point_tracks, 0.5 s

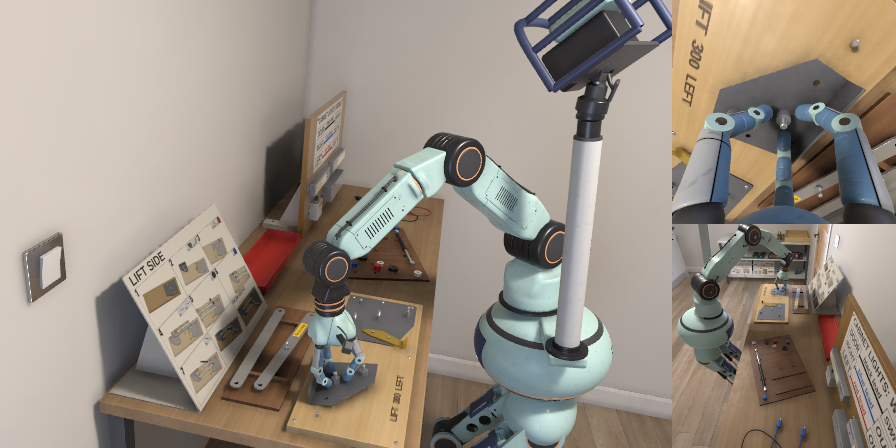R -2 309 1204, 6 94 35, -98 0 18, 32, tips 0 -24 147, 21 12 147, -21 12 147. Base. Camera 784, 9 -92 -38
0: (330.2, 322.2, 1.162)
1: (346.5, 373.9, 1.199)
2: (321.8, 372.8, 1.208)
3: (0.000, -0.024, 0.147)
4: (0.021, 0.012, 0.147)
5: (-0.021, 0.012, 0.147)
base: (0.000, 0.000, 0.000)

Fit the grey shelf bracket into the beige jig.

0: (330.0, 324.8, 1.164)
1: (343.0, 376.2, 1.202)
2: (324.8, 375.3, 1.209)
3: (0.000, -0.018, 0.147)
4: (0.012, 0.007, 0.147)
5: (-0.016, 0.009, 0.147)
